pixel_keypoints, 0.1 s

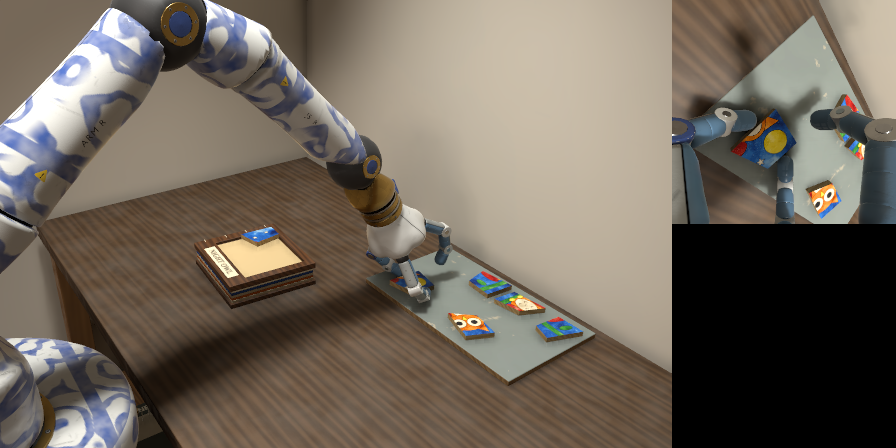R 134 80 1078, 44 65 62, 78 6 -62, 58, tips 0 -38 137, 32 19 139, -31 20 138. Base. Camera 596, 1 -89 -46

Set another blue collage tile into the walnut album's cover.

R555501500562571502607579499t500500498i500500500m497498501 B500500500
